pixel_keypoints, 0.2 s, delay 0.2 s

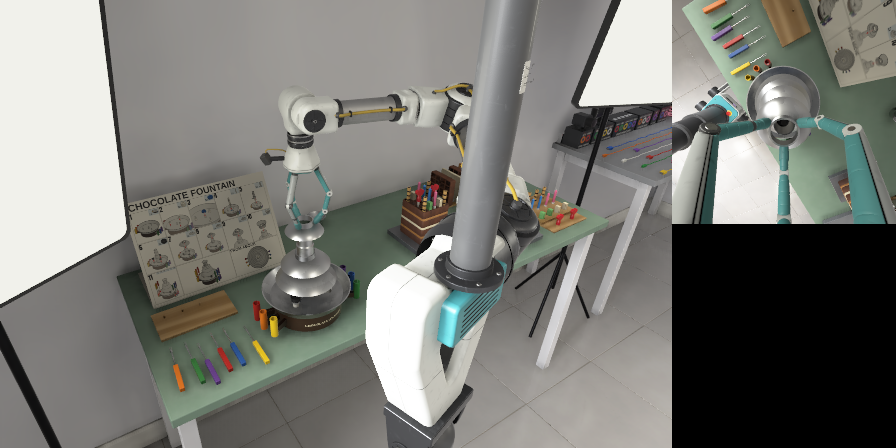R -79 -9 1188, 0 85 53, 42 -48 77, 42, tips 0 -28 198, 24 14 199, -23 13 199. Base. Camera 907, 1 -85 -52

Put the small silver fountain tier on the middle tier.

R467455523464525527472510517t500513497i480490494m520489493 B500500500
